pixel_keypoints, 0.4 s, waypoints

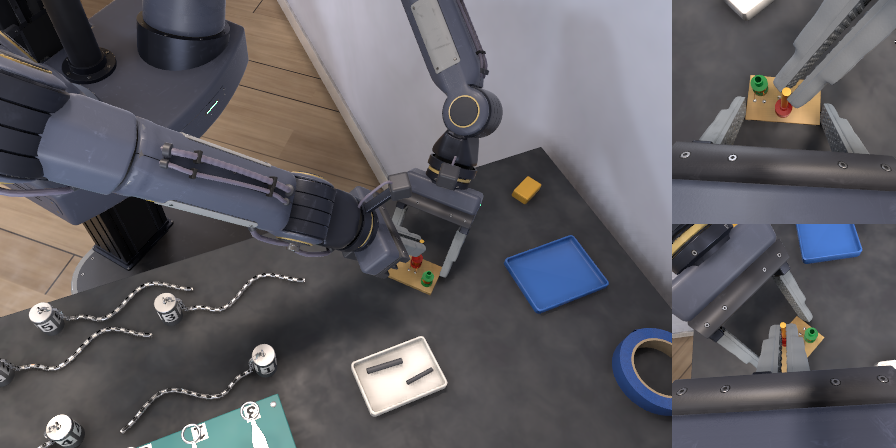R 110 30 795, 67 21 71, 32 79 -53, 5. L 123 49 841, -30 90 31, -90 -37 24, 79. Camera 738, 2 -56 -83

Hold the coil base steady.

R521506503573523501578540504 L609437501553529500609565502
